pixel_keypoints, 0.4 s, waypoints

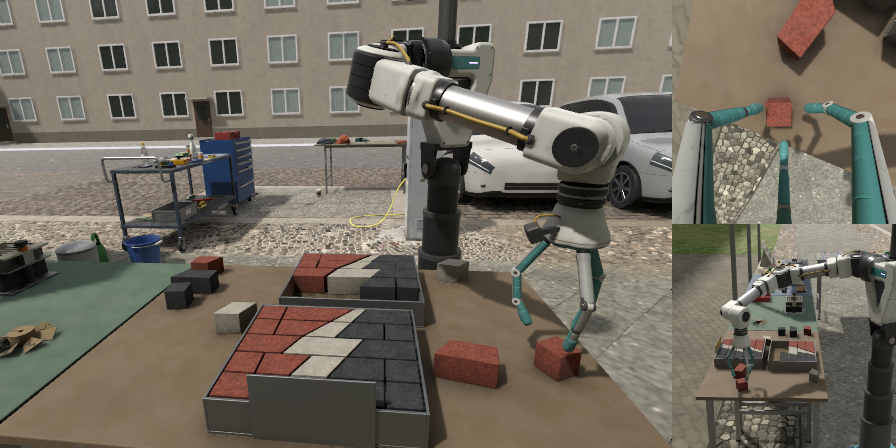R 352 165 581, 2 96 29, 18 -29 94, 72, tips 0 -43 200, 36 21 200, -36 21 200. Base. Camera 404, -2 -96 -28

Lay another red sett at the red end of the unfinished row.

R737554492738684494714638488t500501500i500500500m500500500 B500500500
